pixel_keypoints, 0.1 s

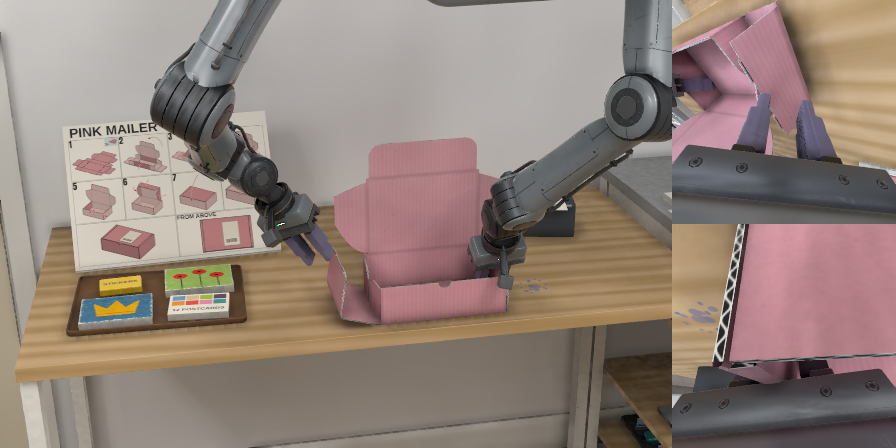R 293 100 1935, 0 55 83, -98 18 -12, 28. L -33 53 1829, 52 66 54, -83 22 52, 30. Base. Camera 1585, -2 -93 -37

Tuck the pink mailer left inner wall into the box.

R661535501664579502640586502 L440495501467561503490548506 B500500500
